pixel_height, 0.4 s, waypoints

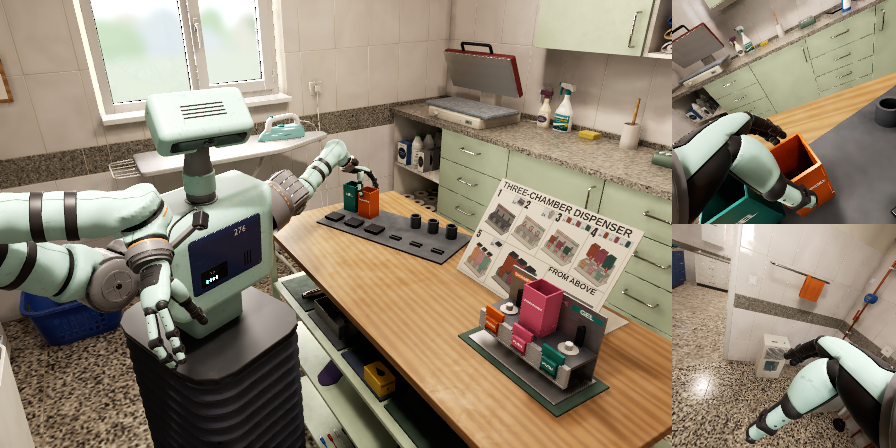R -214 421 534, 46 88 -12, -6 -11 -99, 81, tips 13 -10 103, 18 89 104, 3 90 105. L 102 651 1654, 26 94 -23, -67 0 -74, 72, tips 13 3 104, 18 -82 106, 3 -81 105. Base. Camera 760, -1 43 90, 100 3 0

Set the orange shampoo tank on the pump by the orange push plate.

R190336339500500500500 L368190109500500500478t501487501i500509501m500511500 B500500500
